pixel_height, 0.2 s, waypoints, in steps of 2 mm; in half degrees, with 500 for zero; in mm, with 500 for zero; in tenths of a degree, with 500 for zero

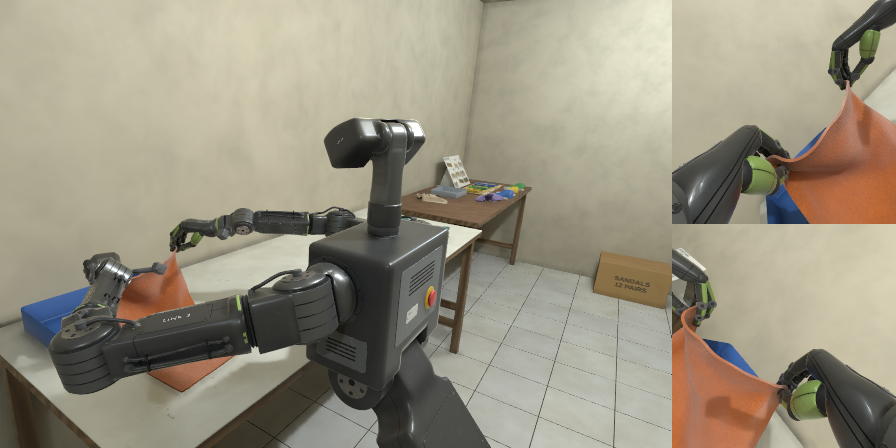R -461 432 1182, -59 81 3, -81 -59 3, 0, tips 15 49 121, 21 58 126, 4 58 125, -12 53 122, -27 54 110. L -557 456 975, -34 81 49, 45 59 -67, 0, tips 12 -51 120, 22 -57 126, 3 -60 124, -12 -52 122, -27 -54 109. Base. Camera 1438, 1 27 96, 100 -5 0

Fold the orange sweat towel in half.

R178248503t505521487i499481492m500492496r500500500l500500500 L111282491t507480488i498519491m502508497r500500500l500500500 B500500500
